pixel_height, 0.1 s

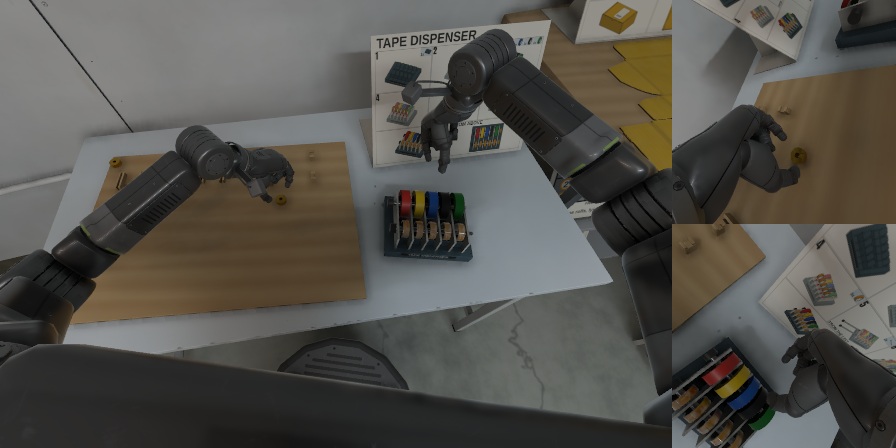R 211 485 436, 15 90 -42, -18 44 88, 31, tips 15 15 124, 15 78 126, 6 44 75, -10 40 66, -21 39 59. L -138 564 417, 0 100 0, -67 0 -74, 27, tips 15 -18 124, 15 -75 125, 7 -43 75, -10 -40 66, -21 -39 59. Base. Head 7 58. Camera 621, 0 87 50, 100 0 0

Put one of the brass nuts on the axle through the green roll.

R434160136500500500501t500499500i500500500m500500500r500500500l500500500 L278192049500500500495t500495500i499505500m500500500r500500500l500500499 B500500500 E499500
